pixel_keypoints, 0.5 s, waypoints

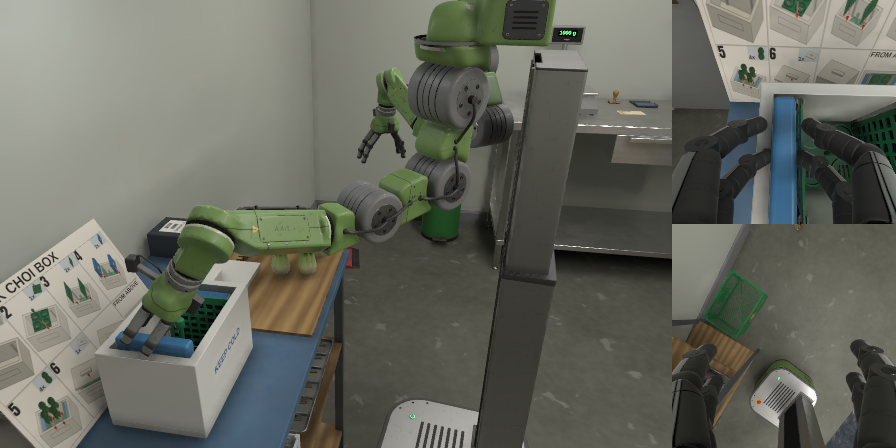R 156 -236 1797, -6 83 55, 93 -16 33, 126, tips 18 -74 147, 18 74 147, -18 74 147, -18 -74 147. L -327 191 906, -55 70 46, 19 -44 88, 33, tips 18 24 147, 18 -24 147, -18 -18 147, -18 19 147. Base. Camera 759, -1 -90 -44

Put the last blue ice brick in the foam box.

R548346500525399500563392500i500500500 L339597500319648502303679497t500500500i500501500m500508497r500491497 B500500500
